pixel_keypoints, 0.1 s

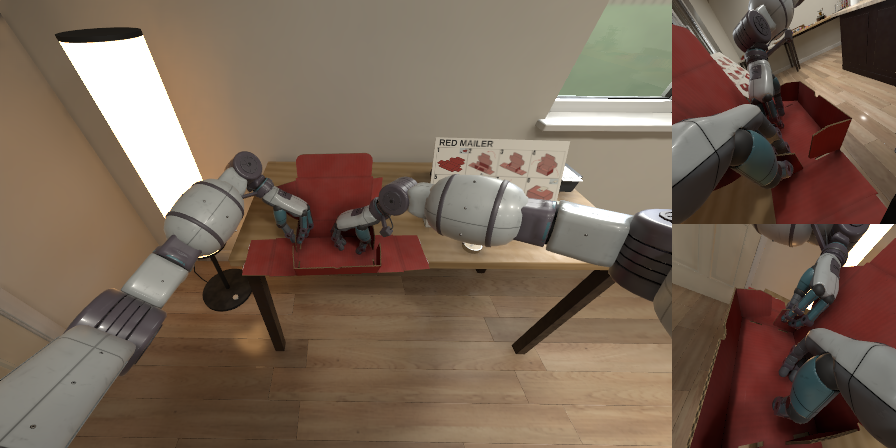R 46 73 818, 1 73 69, -91 -28 30, 37, tips 21 30 153, 30 86 154, 6 89 155. L -121 41 809, 9 84 53, -100 8 4, 0, tips 23 -48 152, 31 -65 154, 6 -66 154. Base. Head 0 43. Camera 1412, 0 -73 -68

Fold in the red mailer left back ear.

R515495512524541508504532512t501496501i500502500m500500500 L455471514457520511464521511t502478491i498514494m501510496 E500500
